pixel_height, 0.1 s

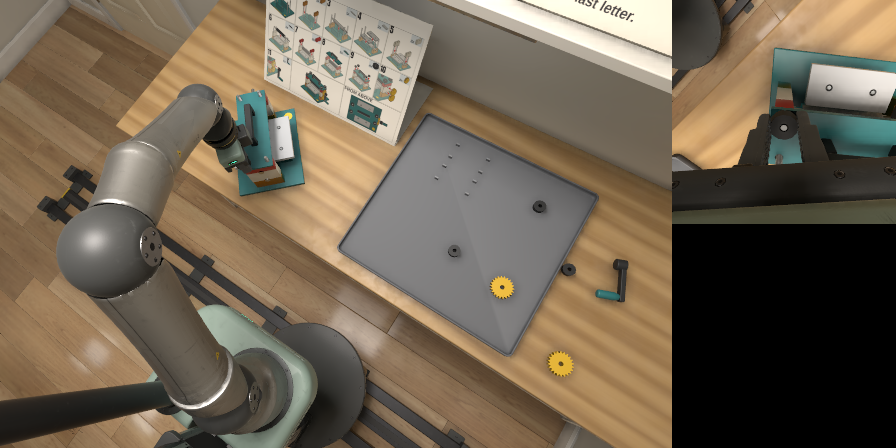R -324 820 408, 0 100 0, -34 0 94, 25. Base. Camera 958, -13 95 29, 99 14 0

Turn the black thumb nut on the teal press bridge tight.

R243161137500551500491 B500500500
